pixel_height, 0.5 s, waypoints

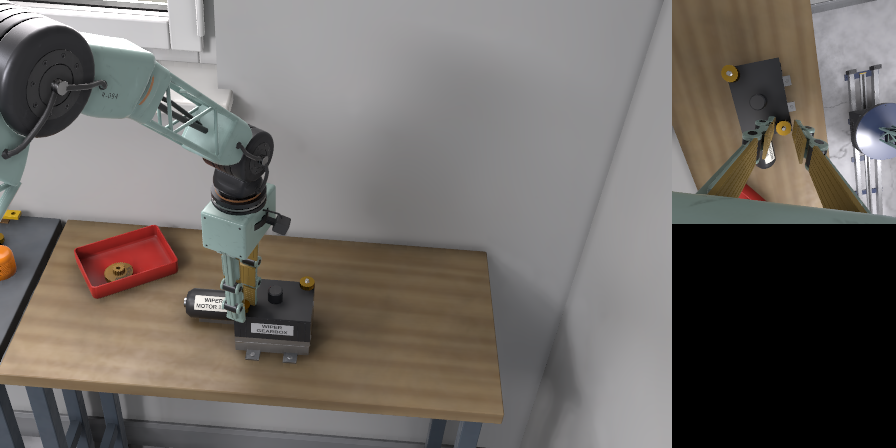R -115 1116 1073, 0 100 0, -38 0 -93, 36. Camera 1237, 3 65 76, 100 -5 0

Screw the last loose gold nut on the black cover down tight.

R241300121500408500500
